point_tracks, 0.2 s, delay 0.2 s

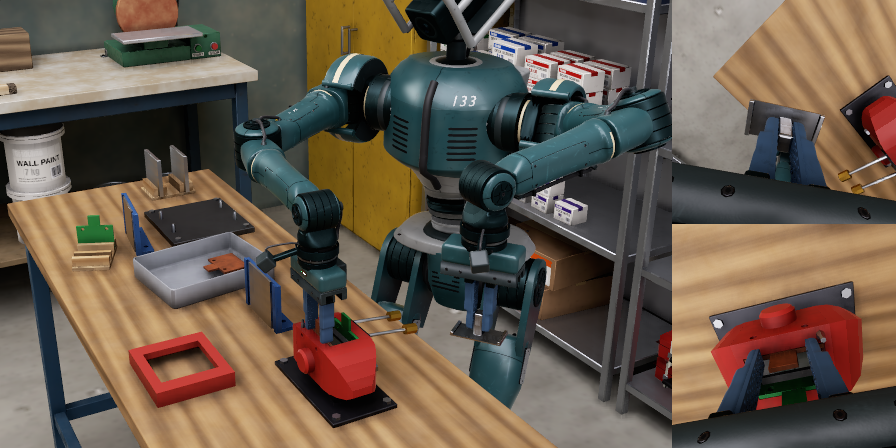R -28 171 1519, 1 92 39, -47 -34 81, 42. L 209 140 1349, 1 92 39, -90 -16 41, 13. Base. Camera 865, 0 -92 -39
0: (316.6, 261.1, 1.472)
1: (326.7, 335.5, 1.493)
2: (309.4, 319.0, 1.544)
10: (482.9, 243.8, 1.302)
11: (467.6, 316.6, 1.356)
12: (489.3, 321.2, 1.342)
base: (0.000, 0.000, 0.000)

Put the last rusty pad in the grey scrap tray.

0: (316.8, 261.5, 1.471)
1: (321.2, 330.5, 1.509)
2: (315.0, 324.6, 1.527)
10: (482.9, 243.6, 1.302)
11: (471.9, 317.3, 1.353)
12: (485.1, 320.1, 1.345)
